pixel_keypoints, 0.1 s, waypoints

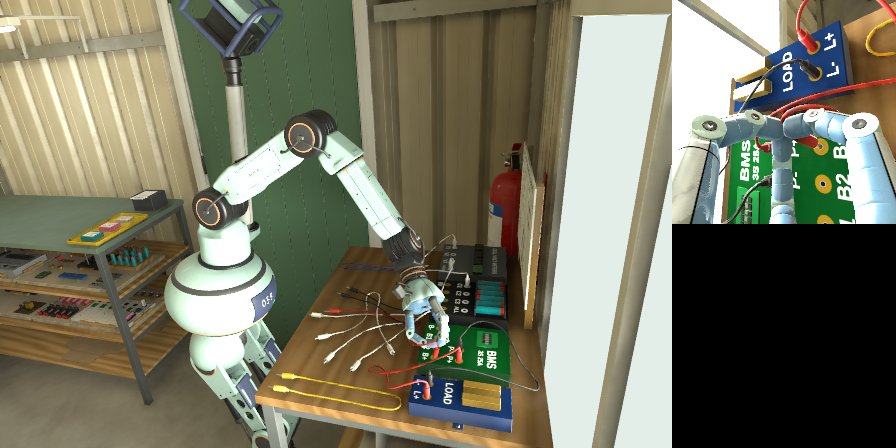R 220 260 956, 24 83 -51, -27 56 78, 0, tips 0 -7 134, 9 3 133, -6 2 133. Base. Camera 711, -9 -92 -39

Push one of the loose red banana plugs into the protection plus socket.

R585599485602679509597680511t500511492i486495490m514494489 B500501500
